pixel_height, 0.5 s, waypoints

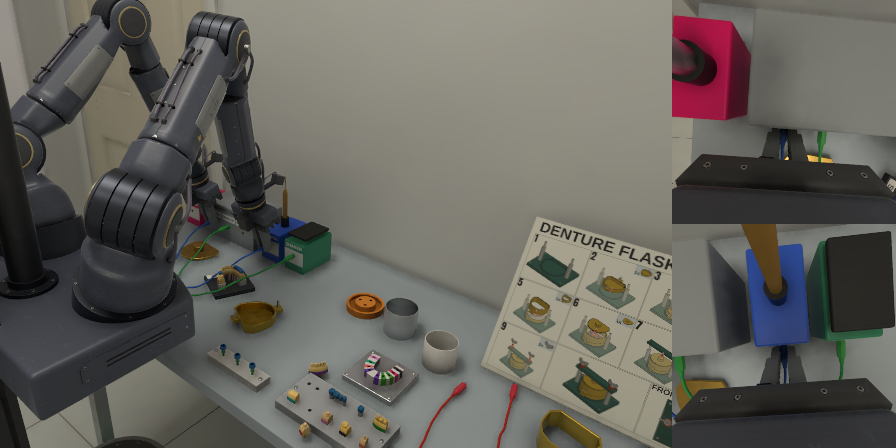R -147 594 1144, 18 96 23, 78 0 -62, 10. L -307 594 1277, 19 95 23, 78 0 -62, 10. Base. Camera 647, 2 42 91, 100 -5 0

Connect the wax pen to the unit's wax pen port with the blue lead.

R263244052499500500511 L210218054500500500515 B499500500
